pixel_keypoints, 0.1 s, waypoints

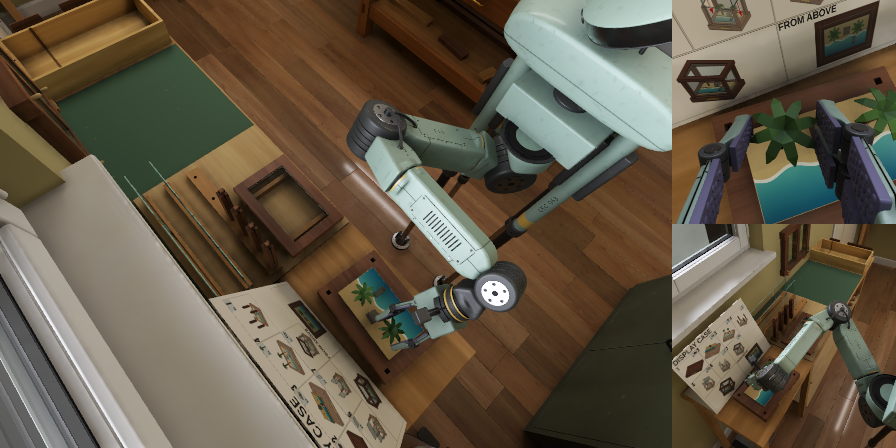R 120 220 745, -62 48 62, -33 -88 35, 51. Base. Camera 894, 7 -40 -91

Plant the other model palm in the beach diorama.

R604630504565681507553636504 B500500500
